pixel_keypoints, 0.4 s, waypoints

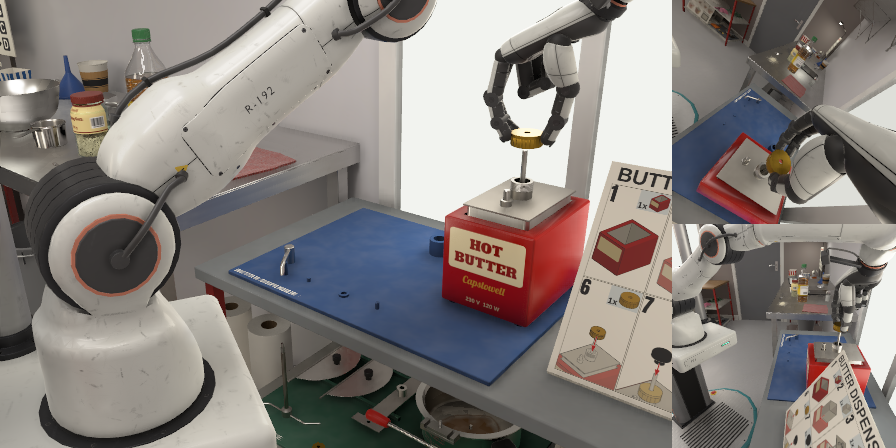R 288 -141 1005, 4 91 40, -78 -23 59, 39, tips 22 35 176, 34 96 178, 9 96 178, -15 61 79, -31 60 72. Base. Camera 552, -3 -92 -39

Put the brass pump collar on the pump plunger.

R696241502703366506676359497t501516497i498489497m500492498r500500500l501500500 B500500500
